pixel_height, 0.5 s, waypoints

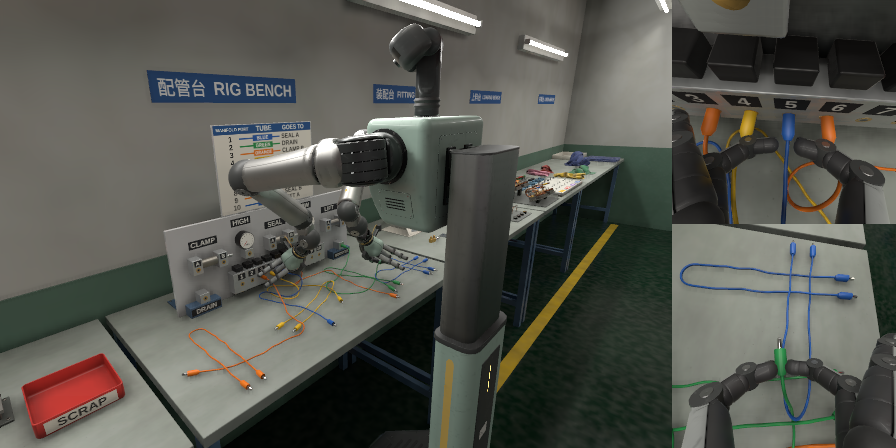R 167 570 1323, 43 79 43, 81 -14 -57, 7, tips 0 -16 130, 23 102 130, 0 9 132, -23 101 130. L -214 589 1279, -49 75 45, 70 2 72, 15, tips 0 19 129, 23 -101 131, 0 -13 129, -23 -99 132. Base. Camera 637, -1 29 96, 100 2 0

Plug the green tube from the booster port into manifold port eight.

R350251117488422513493t500518488i500503496m500472477r500500500 L289268078508468467525t500509500i500498498m500486501r500497496 B500500500
